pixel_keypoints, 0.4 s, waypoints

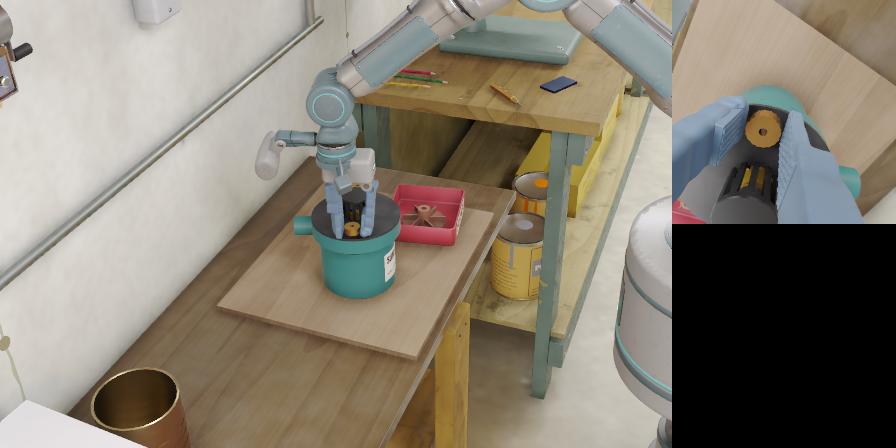R 12 7 1522, 7 83 55, -98 -4 18, 31. Base. Camera 1017, -6 -83 -55

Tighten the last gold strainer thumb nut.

R504421493519501505498521480 B500500500
